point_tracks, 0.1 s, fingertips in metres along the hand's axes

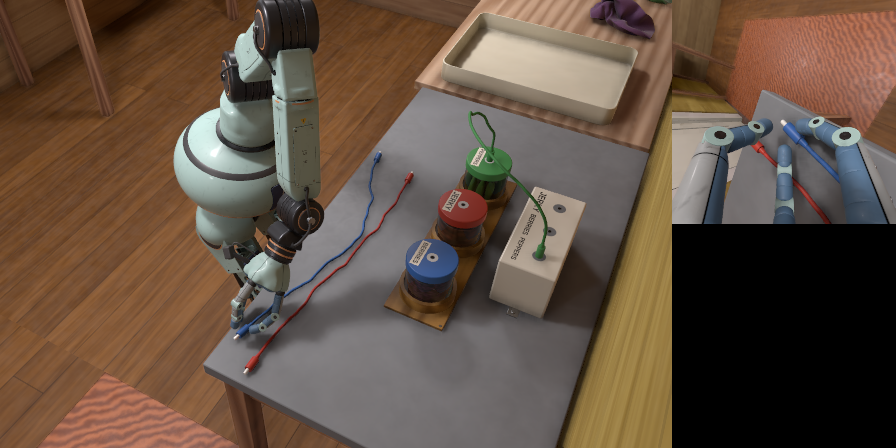R -186 197 1307, -46 88 14, 46 11 88, 31, tips 0 -23 147, 20 12 147, -20 12 147. Base. Camera 1106, 0 -70 -71
0: (269.3, 269.1, 1.291)
1: (235.1, 321.1, 1.285)
2: (249.8, 320.4, 1.329)
3 thumb: (0.000, -0.023, 0.147)
4 index: (0.020, 0.012, 0.147)
5 middle: (-0.020, 0.012, 0.147)
base: (0.000, 0.000, 0.000)

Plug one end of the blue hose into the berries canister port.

0: (269.4, 270.7, 1.298)
1: (235.9, 322.8, 1.292)
2: (250.3, 321.9, 1.336)
